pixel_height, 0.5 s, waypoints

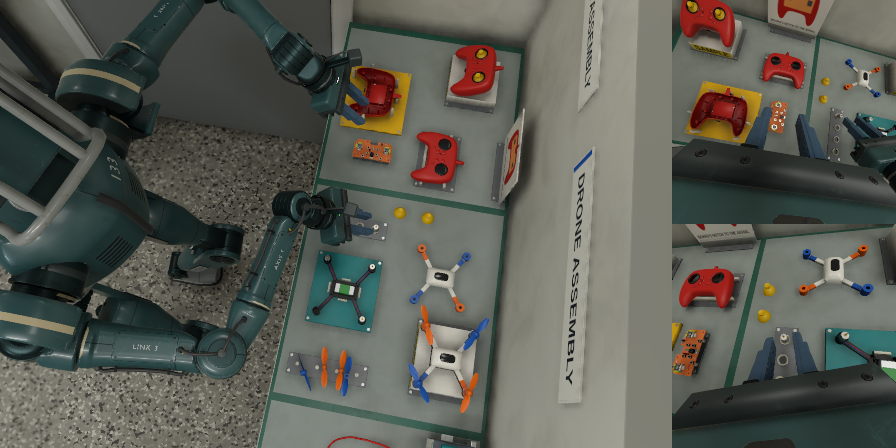R 54 1188 391, 71 70 6, 10 -1 -100, 25. L 41 1061 595, 61 78 -12, -19 0 -98, 35. Base. Camera 1253, -1 95 31, 100 1 0

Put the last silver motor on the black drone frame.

R366222063500501499500 L359109192 B500500500
